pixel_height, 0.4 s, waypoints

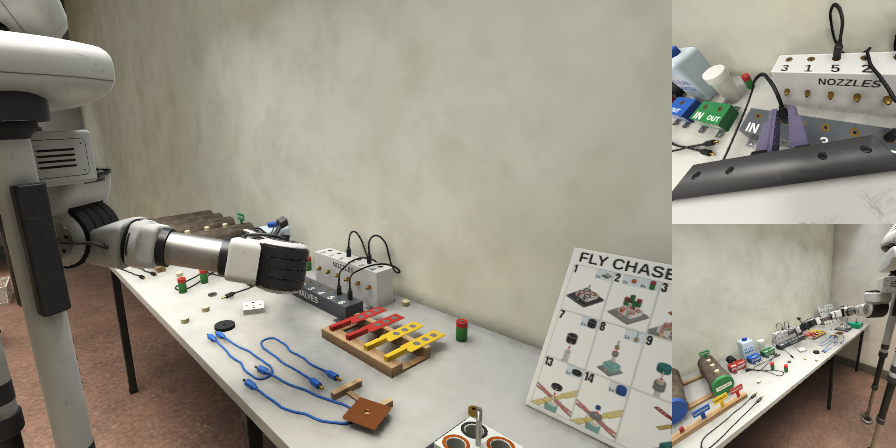R -133 380 1242, 44 44 79, 88 -1 -48, 13. Base. Camera 504, -1 22 98, 100 4 0

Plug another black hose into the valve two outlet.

R307265098501500500487 B500500500
